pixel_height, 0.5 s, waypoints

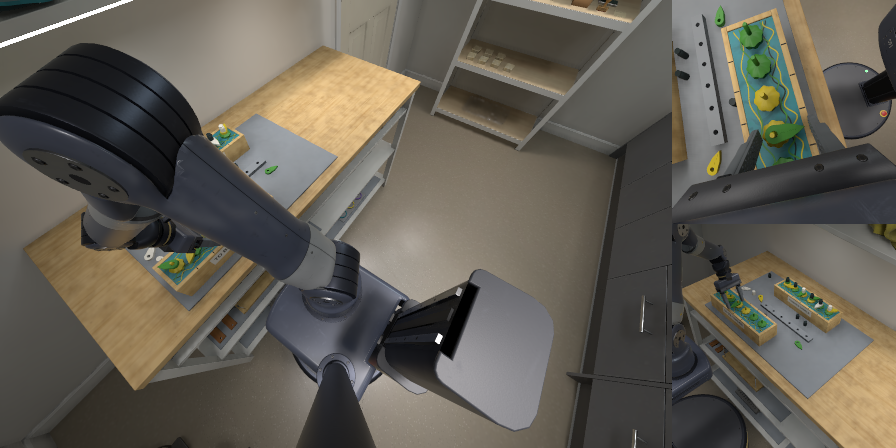R -355 566 268, 26 89 37, 82 -1 -57, 67. Base. Camera 674, 0 88 47, 100 0 0

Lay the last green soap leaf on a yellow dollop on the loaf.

R210215142497503504473 B500500500
